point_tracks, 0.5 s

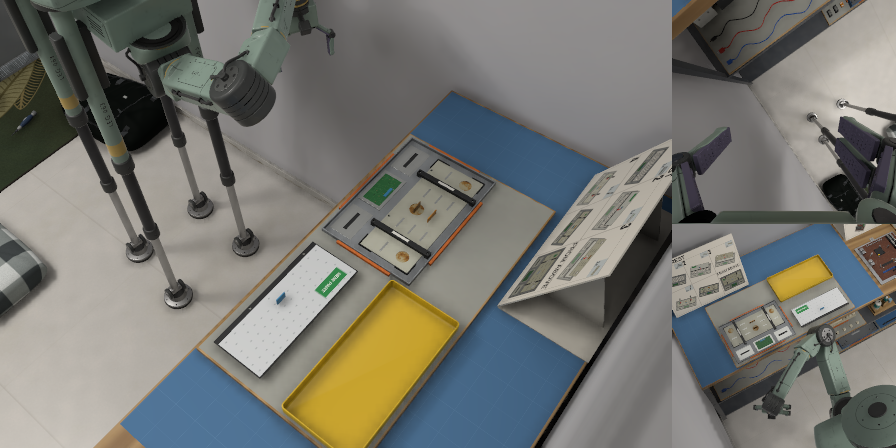R -74 -387 1594, 11 67 73, -95 29 -12, 120. Camera 1165, -3 -59 -80
0: (295.9, 13.8, 1.506)
1: (331.6, 51.9, 1.603)
2: (275.1, 67.1, 1.585)

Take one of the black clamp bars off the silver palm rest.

0: (303.4, 25.4, 1.484)
1: (329.6, 65.1, 1.579)
2: (291.7, 76.5, 1.565)
